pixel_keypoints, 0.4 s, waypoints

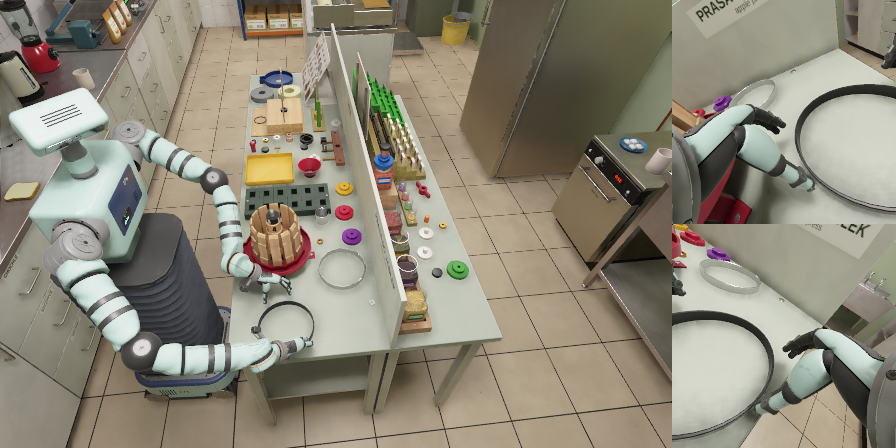R -132 387 1224, -10 39 92, 95 -23 20, 76, tips 12 -5 104, 17 84 105, 3 83 105. L -205 253 1349, 15 86 49, -91 32 -27, 76, tips 13 5 105, 18 -83 105, 3 -83 105. Base. Camera 1221, 0 -67 -74

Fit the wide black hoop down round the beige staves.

R457676505t500500500i500500500m500500500 L433567504427617503456600505t500500500i500500500m500500500
